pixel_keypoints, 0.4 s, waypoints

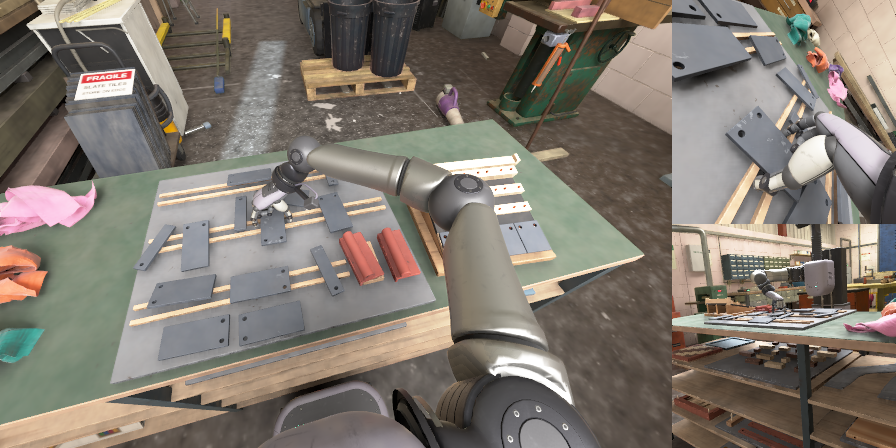R -154 -6 625, 0 61 80, -98 15 -12, 45, tips 13 0 105, 13 79 105, 5 36 62, -8 34 55. Base. Head -14 53. Camera 1343, 0 -61 -80

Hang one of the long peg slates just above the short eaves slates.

R425442500448492499425497501t500508500i500495500m500501500r500500500 B500500500
